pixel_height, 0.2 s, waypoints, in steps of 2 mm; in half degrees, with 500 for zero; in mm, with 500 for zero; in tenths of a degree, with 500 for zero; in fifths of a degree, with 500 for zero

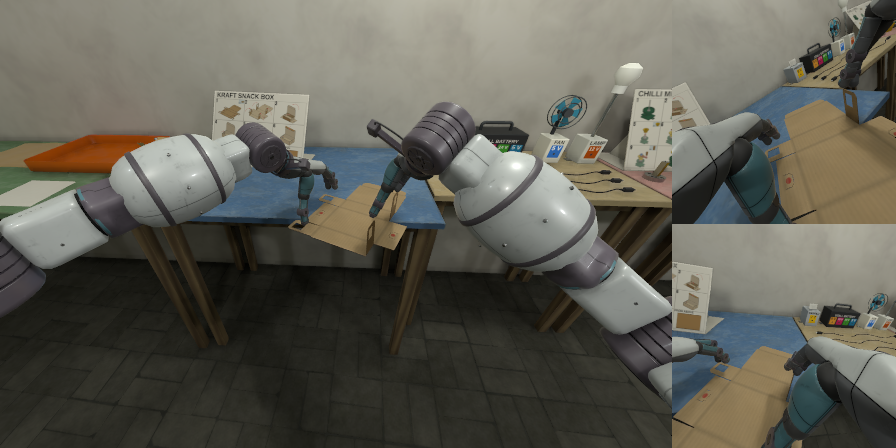R 122 324 566, -32 92 22, 47 -5 88, 119, tips 21 -12 152, 30 127 155, 6 129 155. L -46 392 645, 20 98 5, -42 13 -90, 119, tips 21 27 144, 30 -143 146, 6 -143 147. Base. Head -2 36. Camera 1237, 0 59 81, 100 0 0

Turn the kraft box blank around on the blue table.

R384195456t501500500i500501500m500500500 L314200424504497502500t501500500i500500499m499500500 B501500500 E498500
